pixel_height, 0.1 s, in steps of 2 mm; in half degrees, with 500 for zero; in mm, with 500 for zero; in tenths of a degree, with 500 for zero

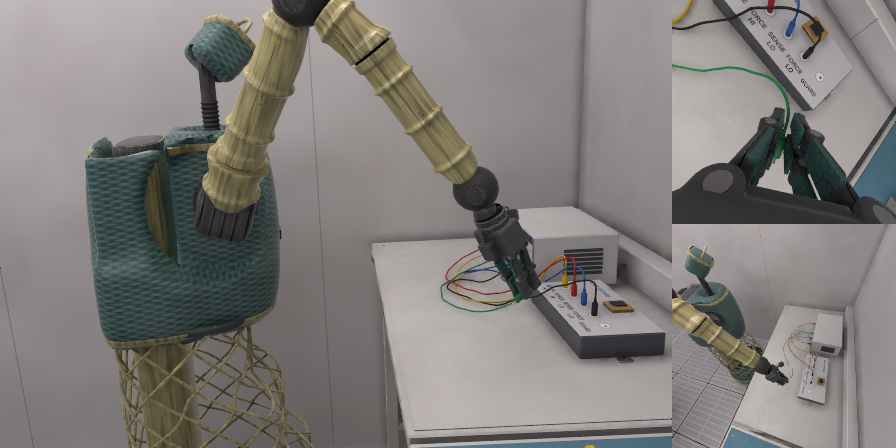R 358 441 1212, 45 89 7, 51 -19 -84, 11. Base. Camera 1441, -1 24 97, 100 5 0

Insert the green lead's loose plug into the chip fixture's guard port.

R539279504509514473489 B500500500
